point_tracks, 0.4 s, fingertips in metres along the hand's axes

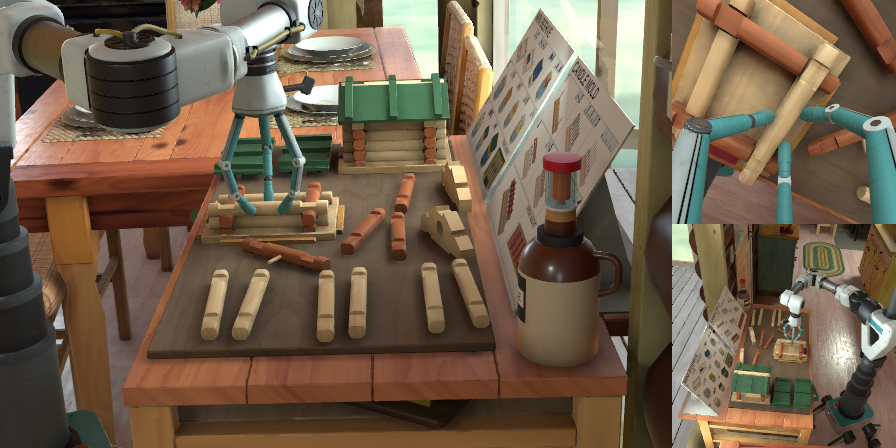R -103 -30 1687, 5 94 35, -2 35 -94, 34, tips 0 -18 202, 22 14 200, -22 14 199. Base. Camera 620, -4 -94 -35
0: (260.3, 126.0, 1.645)
1: (267.9, 197.0, 1.713)
2: (265.1, 209.0, 1.662)
3 thumb: (0.000, -0.018, 0.202)
4 index: (0.022, 0.014, 0.200)
5 middle: (-0.022, 0.014, 0.199)
base: (0.000, 0.000, 0.000)

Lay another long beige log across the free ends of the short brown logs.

0: (264.0, 107.0, 1.628)
1: (274.8, 176.8, 1.706)
2: (265.0, 194.0, 1.632)
3 thumb: (0.000, -0.034, 0.200)
4 index: (0.032, 0.019, 0.200)
5 middle: (-0.034, 0.019, 0.199)
